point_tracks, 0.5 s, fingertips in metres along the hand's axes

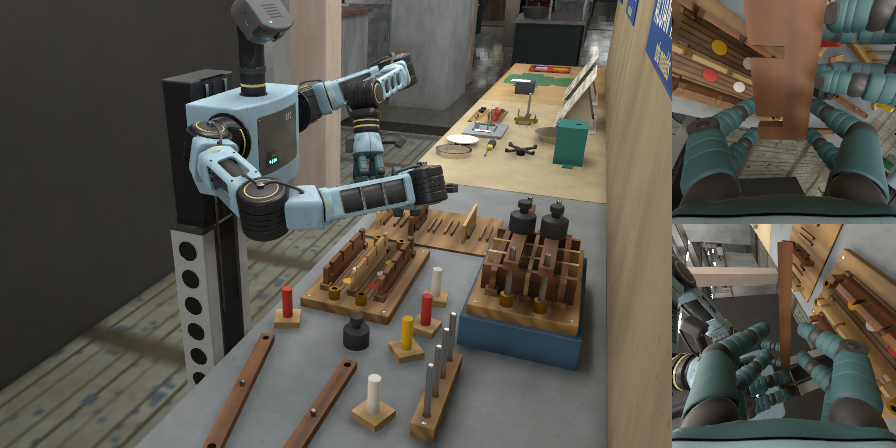R 147 -70 1318, -10 1 99, 4 100 0, 27, tips 19 -22 131, 19 22 131, -19 22 131, -19 -22 131. L 76 -73 1346, 4 100 1, 12 0 -99, 50, tips 19 32 130, 19 -34 131, -19 -35 130, -19 31 131. Base. Camera 693, 0 -92 -39
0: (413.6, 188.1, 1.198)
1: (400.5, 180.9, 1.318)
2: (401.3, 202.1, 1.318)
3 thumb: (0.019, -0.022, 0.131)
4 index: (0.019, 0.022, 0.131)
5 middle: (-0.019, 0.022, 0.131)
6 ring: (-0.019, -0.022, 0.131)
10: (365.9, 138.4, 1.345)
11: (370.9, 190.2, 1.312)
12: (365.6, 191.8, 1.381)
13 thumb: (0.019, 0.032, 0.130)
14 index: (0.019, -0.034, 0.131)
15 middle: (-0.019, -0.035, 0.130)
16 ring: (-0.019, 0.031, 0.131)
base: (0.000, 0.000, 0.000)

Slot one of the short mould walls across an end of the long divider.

0: (411.6, 188.7, 1.216)
1: (398.9, 181.5, 1.335)
2: (399.7, 202.4, 1.335)
3 thumb: (0.019, -0.022, 0.130)
10: (365.9, 138.4, 1.345)
11: (370.3, 190.3, 1.319)
12: (366.1, 191.5, 1.373)
13 thumb: (0.019, 0.016, 0.127)
14 index: (0.019, -0.006, 0.123)
15 middle: (-0.019, -0.007, 0.123)
16 ring: (-0.019, 0.006, 0.123)
